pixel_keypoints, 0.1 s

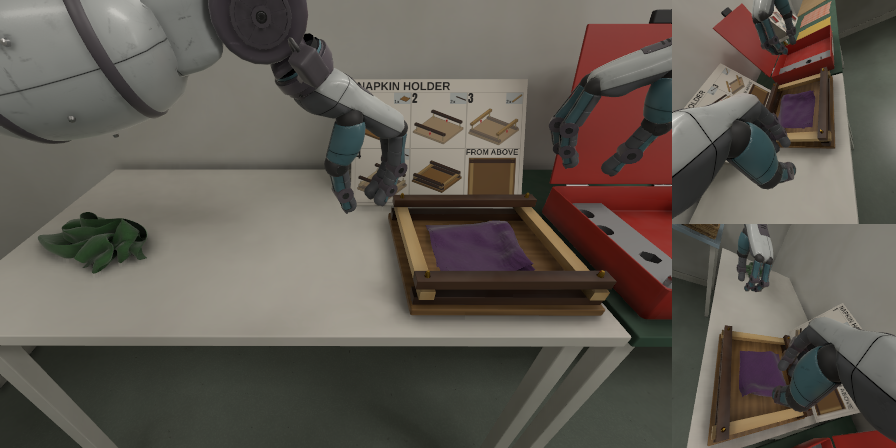R 368 -95 460, -2 81 58, -86 -32 41, 28, tips 22 34 153, 30 83 154, 6 83 154. L 39 -40 449, 0 82 58, -86 29 -42, 27, tips 22 -34 153, 30 -81 155, 5 -82 154. Base. Head 0 35. Camera 430, 0 -81 -58

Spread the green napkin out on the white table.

R782265498753410492716394500t500500500m500501500 L508329528495463526518451521t500497499i500502499m500502500 E500500
